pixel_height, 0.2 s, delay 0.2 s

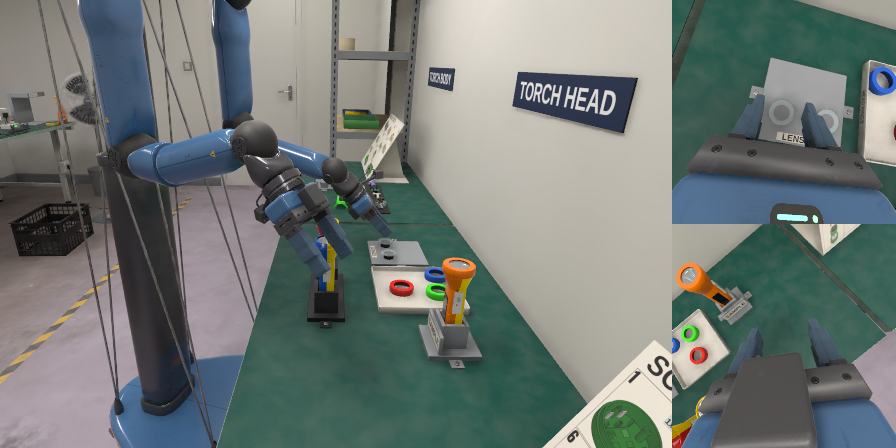R 0 292 612, 58 74 -33, -50 0 -87, 66. L 150 447 1150, 67 74 3, 5 0 -100, 53. Base. Camera 511, 1 36 93, 100 -2 0

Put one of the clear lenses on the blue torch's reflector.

R331257219 L385234040 B500500500
